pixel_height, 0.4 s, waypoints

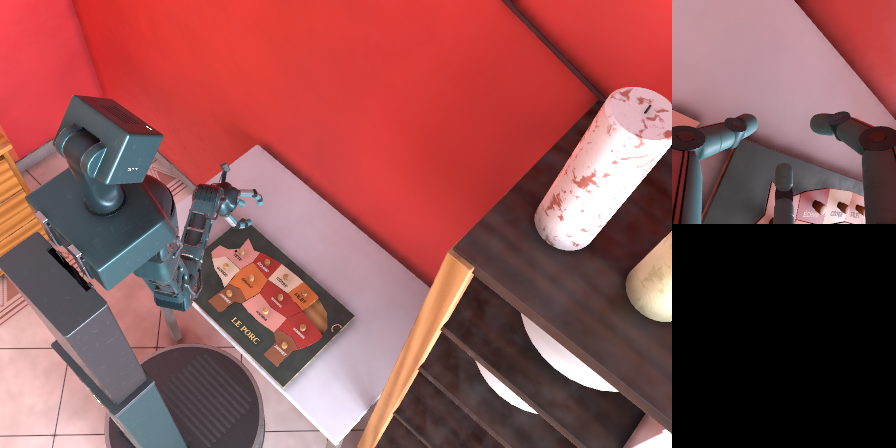R -129 1660 1036, 61 76 21, 65 -33 -68, 57, tips 0 -37 152, 32 18 152, -32 19 152. Base. Camera 1736, 7 86 51, 100 -8 0

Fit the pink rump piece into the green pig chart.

R205195073501552500499t500501500i499500500m500500500 B500500500
